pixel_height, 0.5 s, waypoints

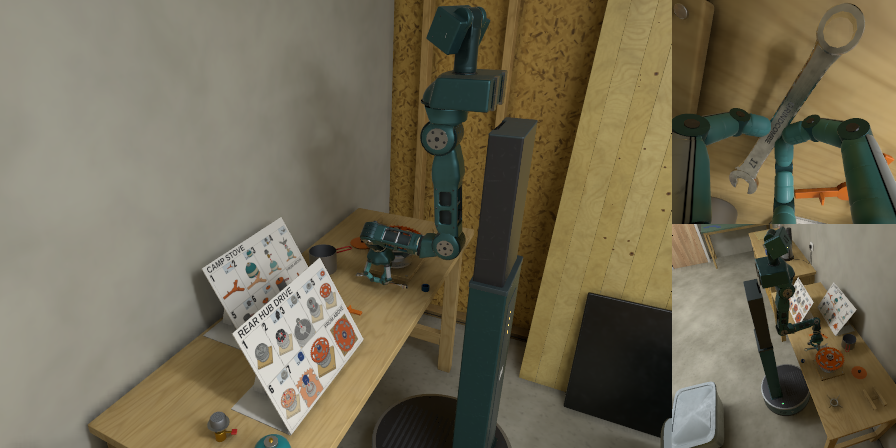R 142 960 1547, 0 100 0, -56 0 -83, 10, tips 0 -23 138, 7 4 136, -8 5 136. Base. Camera 996, -1 42 91, 100 2 0

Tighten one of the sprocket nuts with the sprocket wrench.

R362268094512481515490t500506496i495497496m506497496 B500500500
